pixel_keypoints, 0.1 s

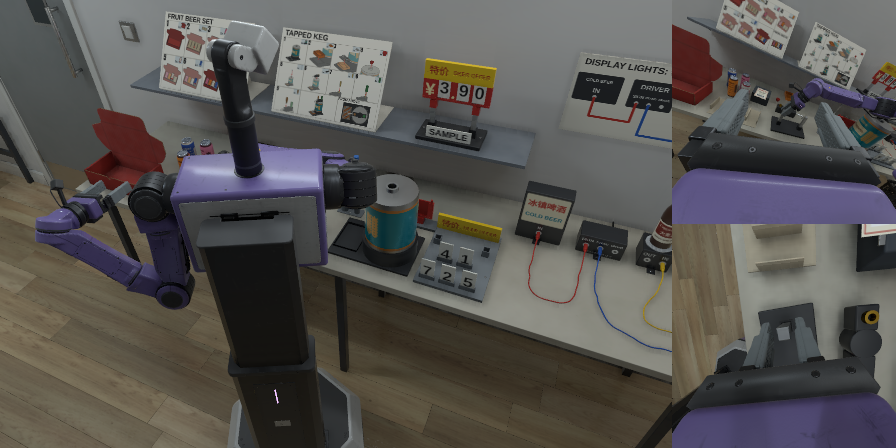R -368 -110 1810, -35 61 71, 33 -63 70, 32. L -627 -103 1397, 39 -57 72, 90 6 -44, 94. Base. Camera 1977, -4 -75 -66

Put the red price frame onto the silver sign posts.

R409405483397446484404433484 L245479500 B500500500
